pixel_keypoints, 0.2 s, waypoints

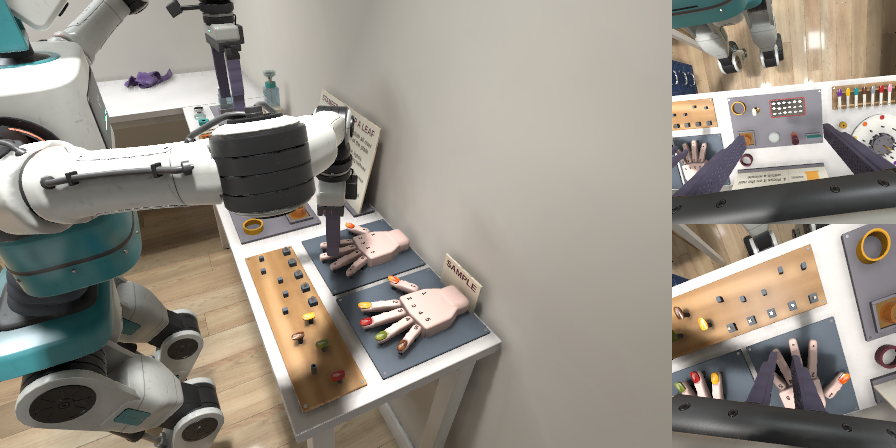R -5 43 771, 0 80 60, 7 -60 80, 24. L -248 -296 886, 0 81 59, -46 -52 72, 128. Base. Camera 556, 0 -81 -59

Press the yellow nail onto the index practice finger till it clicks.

R490475454492561456490539458 L387233500388302500404328500
